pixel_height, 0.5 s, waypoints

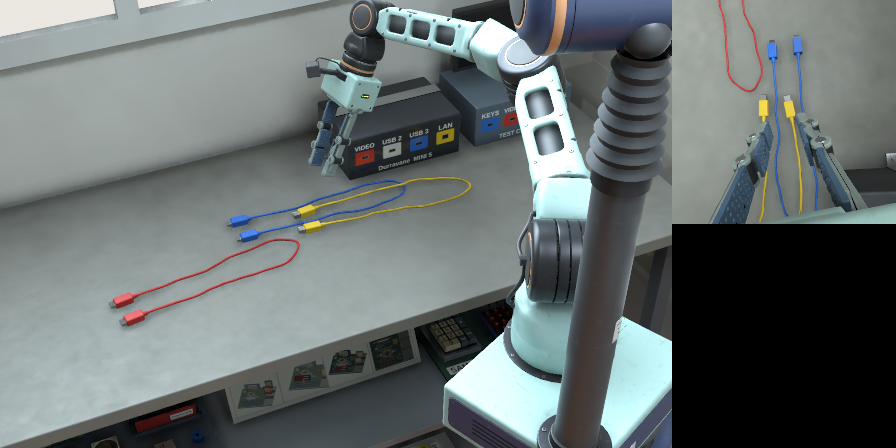R -62 997 1476, -36 91 -23, -52 1 85, 35. Base. Camera 1112, -2 61 79, 100 4 0

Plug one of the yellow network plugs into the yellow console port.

R309200027500504500500
